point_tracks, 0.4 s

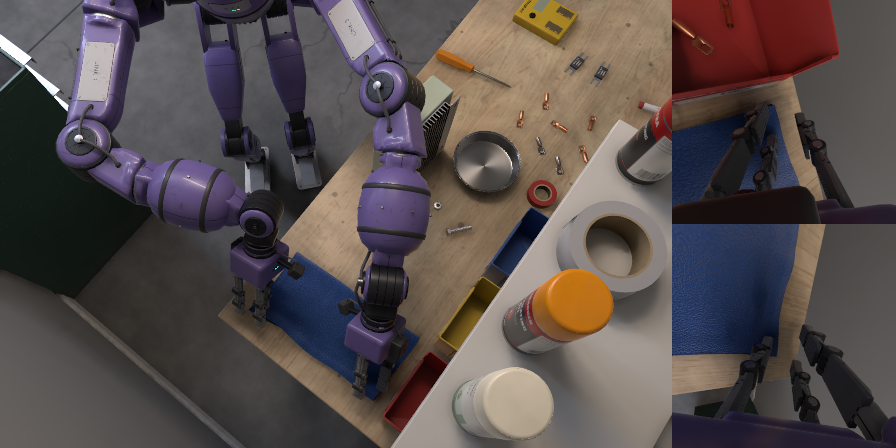R -163 170 1209, -12 76 64, -56 48 -68, 33. L 58 311 1144, -11 83 55, -56 40 -72, 33. Camera 2139, -3 -32 -95
0: (258.2, 263.3, 1.132)
1: (264.6, 297.7, 1.227)
2: (247.9, 312.4, 1.191)
10: (373.2, 337.2, 1.079)
11: (357.4, 389.6, 1.125)
12: (371.5, 373.4, 1.164)

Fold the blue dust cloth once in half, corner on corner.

0: (252.1, 264.6, 1.128)
1: (258.9, 299.0, 1.222)
2: (242.0, 313.7, 1.186)
10: (374.6, 333.9, 1.058)
11: (357.4, 388.7, 1.101)
12: (373.7, 370.0, 1.145)
